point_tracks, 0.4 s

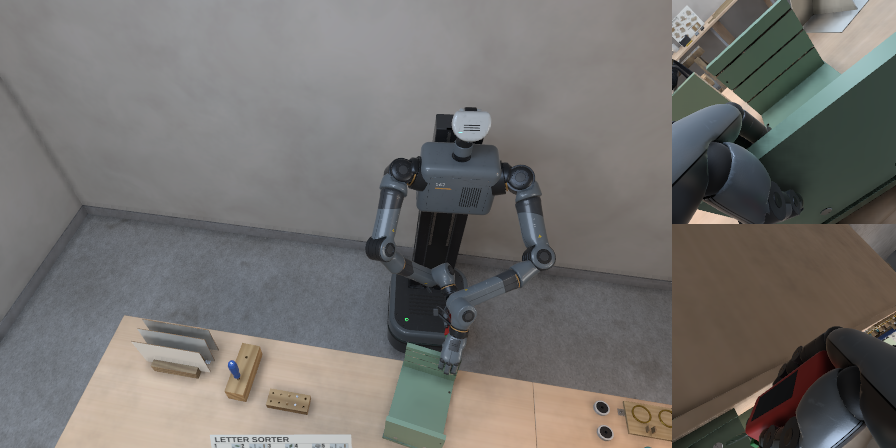R 451 403 1911, -33 74 -58, 84 51 18, 35, tips 17 21 123, 26 71 125, 6 73 124, -14 66 121. L 383 489 1735, 4 65 76, 33 -73 60, 14, tips 17 -32 124, 25 -62 125, 6 -62 125, -14 -62 122. Base. Camera 1778, -4 -64 -77
0: (457.3, 301.3, 1.980)
1: (445.7, 323.8, 1.906)
2: (457.1, 330.6, 1.916)
3: (0.017, 0.021, 0.123)
4: (0.026, 0.071, 0.125)
5: (0.006, 0.073, 0.124)
6: (-0.014, 0.066, 0.121)
10: (448.5, 346.6, 1.644)
11: (444.8, 357.8, 1.745)
12: (442.9, 366.4, 1.725)
13: (0.017, -0.032, 0.124)
14: (0.025, -0.062, 0.125)
15: (0.006, -0.062, 0.125)
16: (-0.014, -0.062, 0.122)
base: (0.000, 0.000, 0.000)

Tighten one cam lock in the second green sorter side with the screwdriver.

0: (457.4, 301.1, 1.980)
1: (447.3, 324.5, 1.907)
2: (455.6, 329.5, 1.914)
3: (0.022, 0.064, 0.106)
4: (0.023, 0.039, 0.113)
5: (0.006, 0.052, 0.115)
6: (-0.016, 0.066, 0.121)
10: (448.1, 347.5, 1.651)
11: (444.1, 360.4, 1.749)
12: (442.9, 365.5, 1.737)
13: (0.023, -0.074, 0.101)
14: (0.023, -0.038, 0.114)
15: (0.006, -0.050, 0.119)
16: (-0.014, -0.056, 0.119)
